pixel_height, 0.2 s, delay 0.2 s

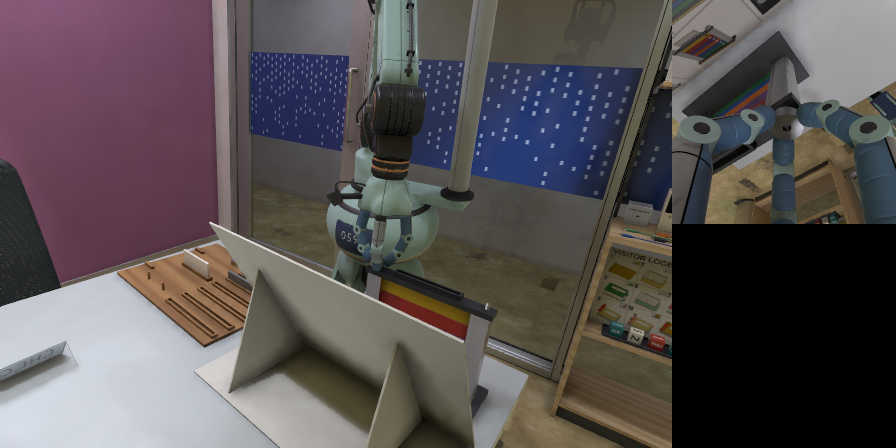R 96 293 642, 0 100 1, 26 -1 97, 19, tips 0 -16 146, 17 10 147, -15 8 146. Base. Camera 491, 2 34 94, 100 -7 0

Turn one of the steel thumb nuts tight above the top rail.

R378257200500554500485t500514493i479489488m519490488
